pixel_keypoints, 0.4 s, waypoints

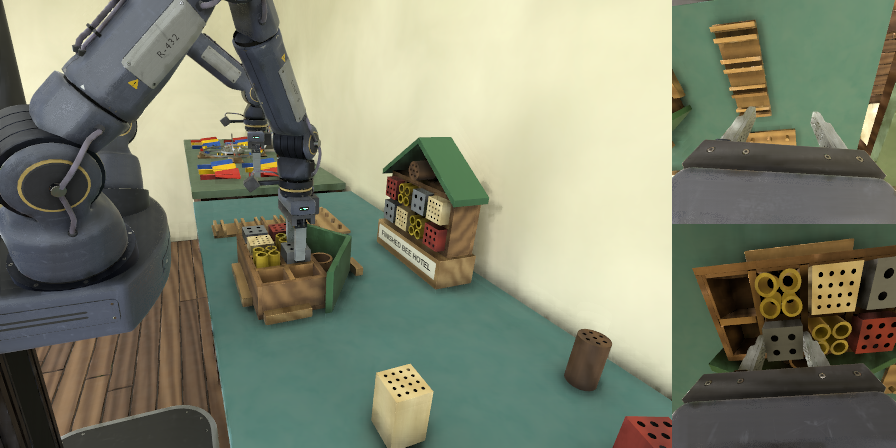R -85 52 793, -4 93 35, -37 -34 86, 50. L -243 -166 1161, -4 94 35, -19 -35 92, 80. Base. Camera 1201, 4 -94 -35

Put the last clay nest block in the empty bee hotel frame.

R459457503465552494454527510 L420359500 B500500500
